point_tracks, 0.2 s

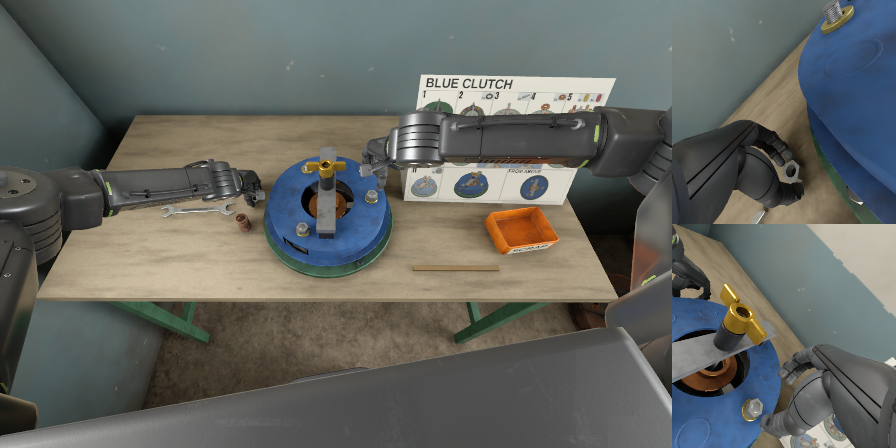R 81 -102 609, -1 52 85, -28 -82 50, 47, tips 13 10 105, 20 69 105, 5 69 105, -8 33 55, -18 33 50. L -217 -71 770, 0 52 85, -6 85 -52, 28, tips 13 -18 105, 20 -59 106, 5 -59 105, -9 -34 55, -18 -33 50. Base. Camera 1456, 0 -52 -85
0: (381.8, 128.5, 0.507)
1: (379.3, 186.2, 0.593)
2: (368.3, 162.8, 0.626)
3: (0.013, 0.010, 0.105)
4: (0.020, 0.069, 0.105)
5: (0.005, 0.069, 0.105)
6: (-0.008, 0.033, 0.055)
7: (-0.018, 0.033, 0.050)
10: (240.5, 164.5, 0.668)
11: (251.1, 203.5, 0.757)
12: (254.8, 188.9, 0.783)
13: (0.013, -0.018, 0.105)
14: (0.020, -0.059, 0.106)
15: (0.005, -0.059, 0.105)
16: (-0.009, -0.034, 0.055)
17: (-0.018, -0.033, 0.050)
base: (0.000, 0.000, 0.000)

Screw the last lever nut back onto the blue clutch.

0: (381.8, 128.5, 0.507)
1: (379.4, 186.3, 0.593)
2: (368.3, 162.8, 0.626)
4: (0.020, 0.070, 0.105)
6: (-0.008, 0.034, 0.055)
10: (241.1, 166.2, 0.672)
11: (252.0, 203.2, 0.764)
12: (255.0, 191.3, 0.784)
13: (0.013, -0.023, 0.105)
14: (0.020, -0.053, 0.106)
15: (0.005, -0.054, 0.105)
17: (-0.017, -0.032, 0.050)
